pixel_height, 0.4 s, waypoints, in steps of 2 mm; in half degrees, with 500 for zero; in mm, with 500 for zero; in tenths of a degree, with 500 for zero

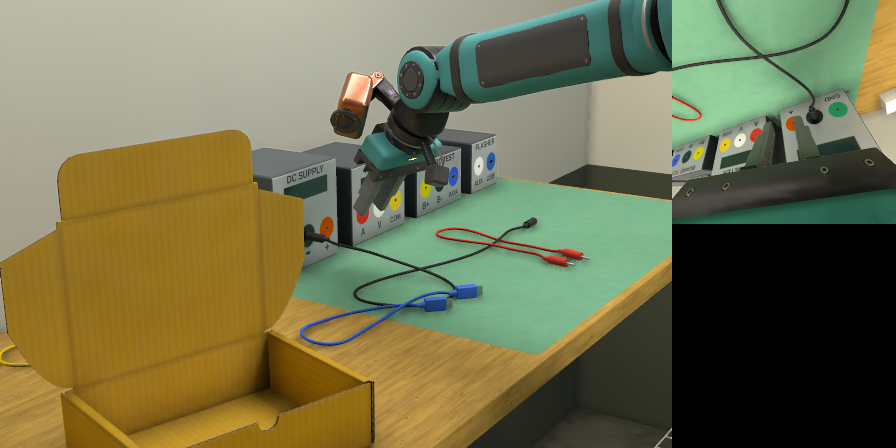R 42 390 1432, -37 83 40, -74 -1 -67, 28. Base. Camera 1340, -1 28 96, 100 2 0

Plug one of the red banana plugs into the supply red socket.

R407200474501568499500 B500500500
